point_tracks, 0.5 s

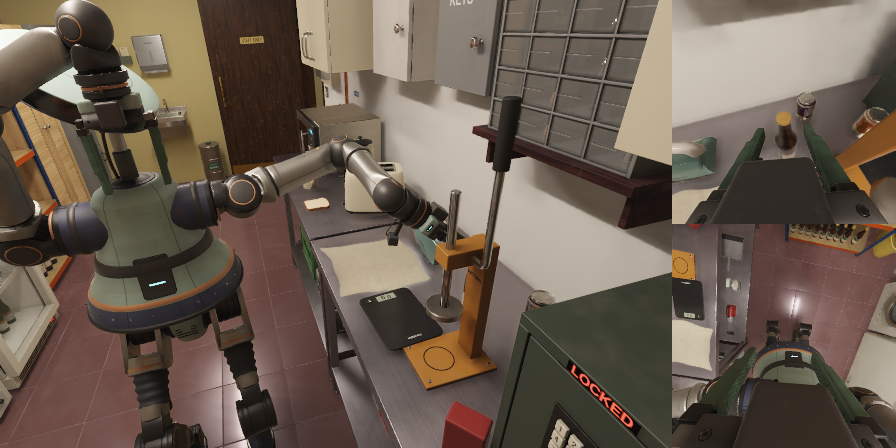R -332 -71 623, 6 88 48, -93 22 -28, 80. L 298 52 848, 82 49 29, 4 46 -89, 56. Camera 668, -6 -88 -48
0: (111.7, 107.2, 0.566)
1: (168.2, 175.2, 0.638)
2: (103.3, 186.4, 0.609)
10: (426.4, 220.0, 0.813)
11: (472.1, 254.8, 0.814)
12: (460.3, 237.6, 0.881)

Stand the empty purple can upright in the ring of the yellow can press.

0: (111.7, 107.1, 0.566)
1: (168.2, 175.2, 0.637)
2: (103.4, 186.3, 0.609)
10: (441.1, 232.5, 0.829)
11: (484.4, 264.6, 0.838)
12: (474.4, 250.6, 0.891)
